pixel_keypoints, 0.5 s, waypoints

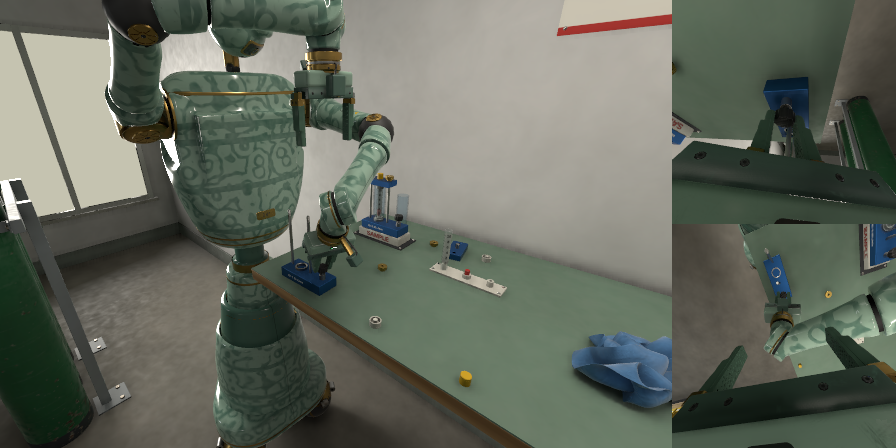R -22 -178 642, 1 92 39, 76 -26 60, 110. L -34 103 787, -19 65 74, -90 18 -39, 26. Base. Camera 467, -1 -92 -39

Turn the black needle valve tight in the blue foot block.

R487272499 L507506545482569478490552523 B500500500
